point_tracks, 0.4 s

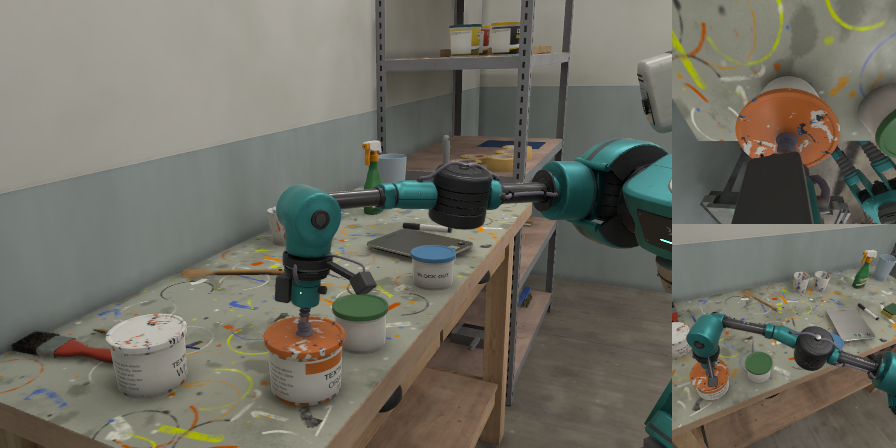R -47 164 832, -6 97 23, 32 -20 93, 0. Camera 468, -3 -96 -28
0: (306.7, 257.3, 0.805)
1: (299.7, 340.0, 0.823)
2: (304.8, 334.7, 0.842)

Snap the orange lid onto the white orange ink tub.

0: (307.6, 257.8, 0.804)
1: (300.2, 340.6, 0.823)
2: (305.4, 335.3, 0.841)
